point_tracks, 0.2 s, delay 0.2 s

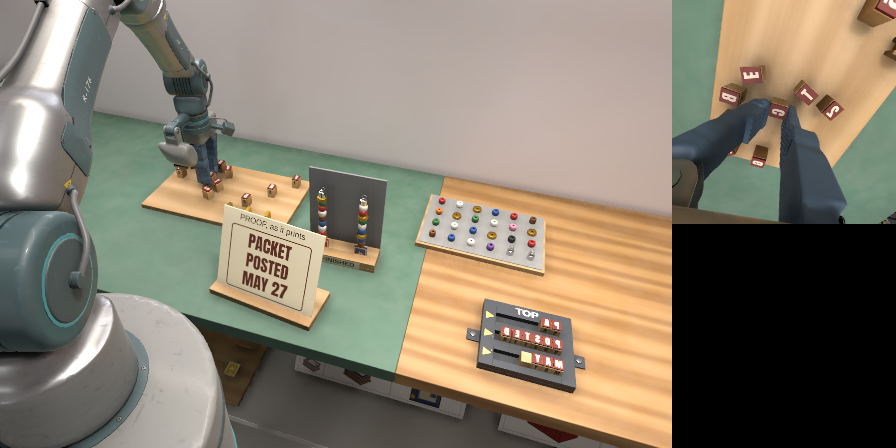R -311 -111 1131, -2 76 64, -24 62 -75, 19. Base. Camera 686, 2 -76 -65
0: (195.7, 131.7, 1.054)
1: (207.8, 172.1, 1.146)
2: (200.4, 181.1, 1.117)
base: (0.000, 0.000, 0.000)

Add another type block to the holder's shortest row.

0: (194.8, 127.9, 1.048)
1: (206.7, 169.2, 1.138)
2: (200.0, 177.2, 1.112)
